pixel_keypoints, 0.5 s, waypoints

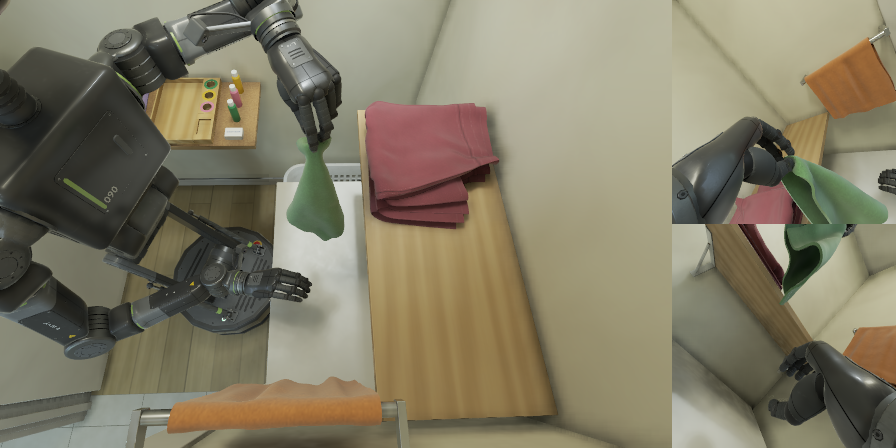R -91 170 821, 85 40 34, 51 -43 -75, 45, tips 15 17 124, 21 77 125, 4 77 125, -13 77 122, -28 79 110. L -34 -136 496, 21 67 71, -51 -54 67, 0, tips 17 -43 123, 25 -58 126, 5 -46 121, -10 -43 56, -22 -42 51. Base. Camera 987, 3 -39 -92

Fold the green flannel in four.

R422571500459600503470589496t500500500i500500500m500500500r500500500l500500500 L477257495493372497499378496t502480490i496515494m500502499r500500500l500500500 B471496500
